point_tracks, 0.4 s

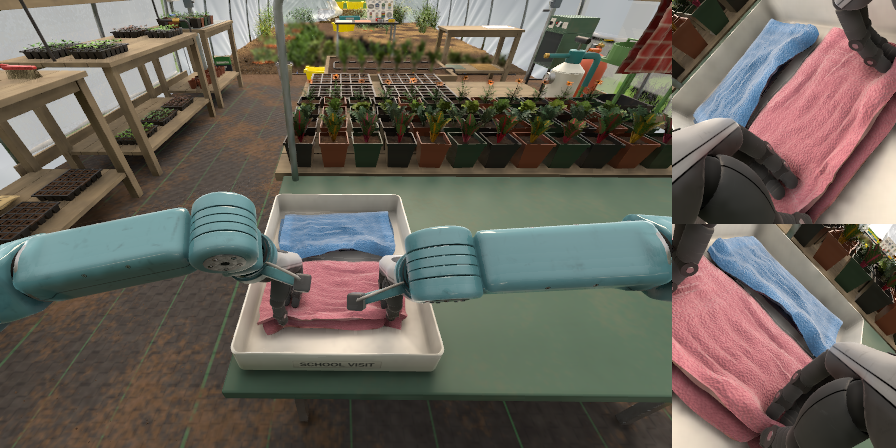R 91 142 484, 1 82 57, -1 -57 82, 6, tips 15 36 124, 21 56 125, 4 58 125. L -80 141 477, 0 90 44, -21 43 -88, 25, tips 15 -26 125, 21 -66 126, 4 -67 125. Base. Head 0 40. Camera 451, 0 -77 -64
0: (396.8, 253.1, 0.415)
1: (390.0, 313.4, 0.473)
2: (387.4, 300.7, 0.495)
3: (0.015, 0.036, 0.124)
4: (0.021, 0.056, 0.125)
5: (0.004, 0.058, 0.125)
10: (280.9, 245.5, 0.424)
11: (281.8, 317.1, 0.458)
12: (291.6, 298.4, 0.497)
13: (0.015, -0.026, 0.125)
14: (0.021, -0.066, 0.126)
15: (0.004, -0.067, 0.125)
base: (0.000, 0.000, 0.000)
head: (0.000, 0.699)

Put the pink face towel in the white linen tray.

0: (396.7, 253.7, 0.416)
1: (389.9, 313.6, 0.474)
2: (387.4, 301.4, 0.495)
3: (0.014, 0.036, 0.124)
10: (280.9, 248.0, 0.425)
11: (282.0, 318.9, 0.459)
12: (291.7, 299.9, 0.499)
13: (0.015, -0.027, 0.124)
14: (0.022, -0.067, 0.125)
15: (0.005, -0.067, 0.125)
